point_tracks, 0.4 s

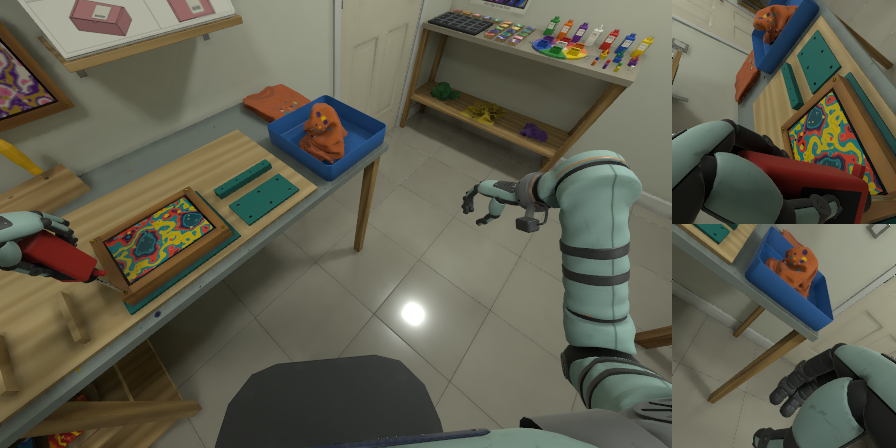R 297 -19 530, -1 58 81, -41 -74 53, 21, tips 13 23 105, 18 57 105, 4 56 105. L -445 44 386, -28 51 82, -35 74 -58, 31, tips 32 -15 103, 19 -61 106, 4 -56 104. Base. Camera 574, 1 -58 -82
0: (505.6, 172.1, 0.433)
1: (480.5, 221.1, 0.520)
2: (466.9, 207.2, 0.541)
3: (0.013, 0.023, 0.105)
4: (0.018, 0.057, 0.105)
5: (0.004, 0.056, 0.105)
10: (-17.9, 209.1, 0.288)
11: (33.1, 265.2, 0.371)
12: (66.4, 238.7, 0.401)
13: (0.032, -0.015, 0.103)
14: (0.019, -0.061, 0.106)
15: (0.004, -0.056, 0.104)
base: (0.000, 0.000, 0.000)

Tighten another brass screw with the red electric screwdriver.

0: (505.6, 172.1, 0.432)
1: (480.5, 221.1, 0.519)
2: (466.8, 207.1, 0.540)
5: (0.003, 0.056, 0.105)
10: (-20.2, 203.2, 0.286)
11: (34.6, 260.2, 0.370)
12: (57.1, 239.9, 0.393)
13: (0.018, -0.049, 0.092)
14: (0.017, -0.034, 0.097)
15: (0.004, -0.050, 0.102)
